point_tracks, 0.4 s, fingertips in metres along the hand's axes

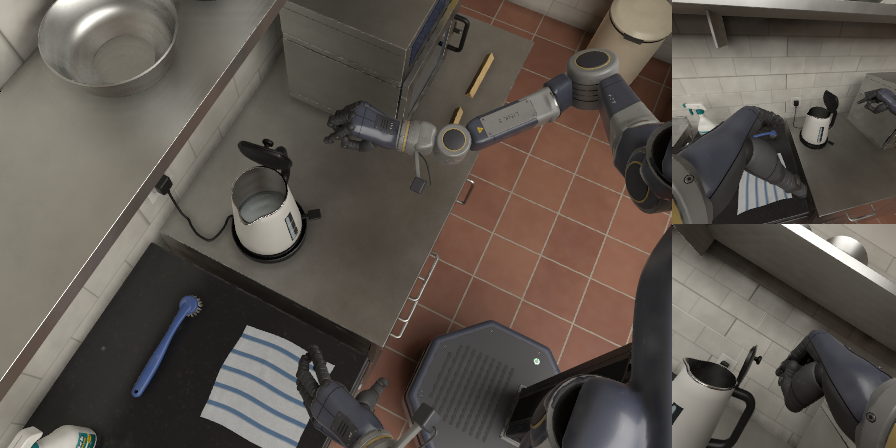R -13 -167 1162, -78 10 61, -58 -46 -67, 0, tips 21 44 80, 17 47 124, 6 43 74, -10 40 67, -22 39 60. L 17 222 905, 10 -32 94, 92 40 3, 96, tips 15 12 123, 21 -106 124, 4 -106 125, -13 -107 122, -28 -104 102. Camera 1331, 0 -38 -92
0: (378.9, 125.3, 1.088)
1: (331.4, 140.6, 1.168)
2: (325.4, 134.9, 1.155)
3 thumb: (0.021, 0.044, 0.080)
4 index: (0.017, 0.047, 0.124)
5 middle: (0.006, 0.043, 0.074)
6 ring: (-0.010, 0.040, 0.067)
7 little: (-0.022, 0.039, 0.060)
10: (338.4, 417.2, 0.792)
11: (380.7, 382.6, 0.907)
12: (311.3, 353.2, 0.903)
13 thumb: (0.015, 0.012, 0.123)
14 index: (0.021, -0.106, 0.124)
15 middle: (0.004, -0.106, 0.125)
16 ring: (-0.013, -0.107, 0.122)
17 little: (-0.028, -0.104, 0.102)

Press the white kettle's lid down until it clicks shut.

0: (371.3, 127.0, 1.095)
1: (323.1, 141.3, 1.172)
2: (317.1, 136.3, 1.158)
4 index: (0.017, 0.049, 0.125)
10: (338.3, 417.3, 0.792)
11: (380.6, 382.7, 0.907)
12: (311.2, 353.2, 0.903)
